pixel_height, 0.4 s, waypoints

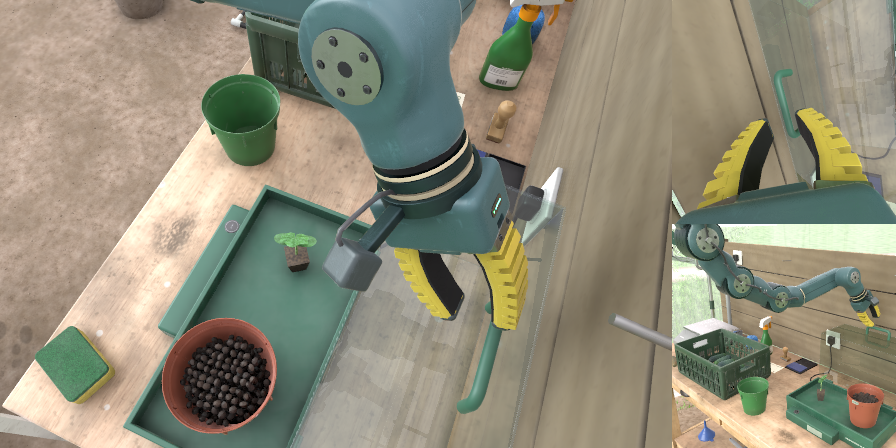R 127 374 119, 42 81 -40, -77 56 32, 31. Camera 733, 3 89 46, 100 -3 0

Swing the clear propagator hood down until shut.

R489344321500500500499
